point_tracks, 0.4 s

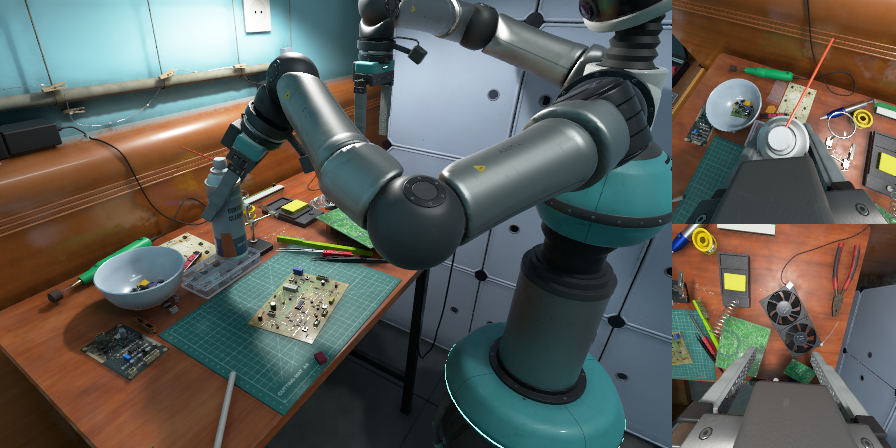R 73 -180 814, 0 88 47, 58 -38 72, 80. L -184 -31 638, -56 68 47, 16 -46 87, 52. Camera 390, 0 -88 -47
0: (374.3, 69.5, 0.758)
1: (357.9, 138.8, 0.778)
2: (383.6, 127.6, 0.850)
10: (253.6, 144.0, 0.582)
11: (226.7, 194.1, 0.669)
12: (207.9, 213.4, 0.606)

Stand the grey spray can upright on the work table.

0: (374.4, 69.5, 0.758)
1: (358.0, 138.8, 0.778)
2: (383.7, 127.6, 0.850)
10: (249.5, 123.4, 0.558)
11: (220.8, 179.2, 0.641)
12: (203.5, 195.0, 0.587)
